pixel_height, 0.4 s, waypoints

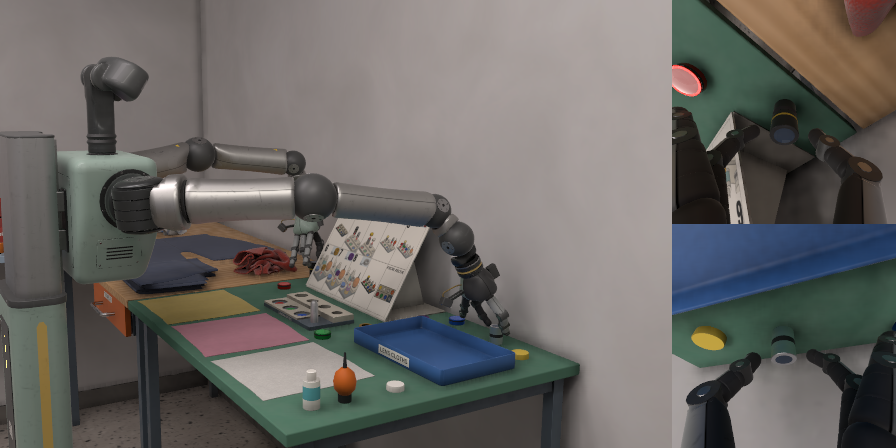R 367 519 1700, 43 88 18, -37 0 93, 52, tips 0 -36 145, 23 101 131, 0 34 146, -23 101 130. L -64 503 2301, 20 97 -10, 42 0 91, 56, tips 0 38 145, 23 -101 131, 0 -36 147, -23 -101 131. Base. Camera 566, 0 17 99, 100 0 0

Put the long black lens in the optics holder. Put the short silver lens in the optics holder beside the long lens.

R494327037500500500501t500500500i500502498m500500500r500502498 L313263052500500500501t500500500i500497497m500500500r500497497 B500500500
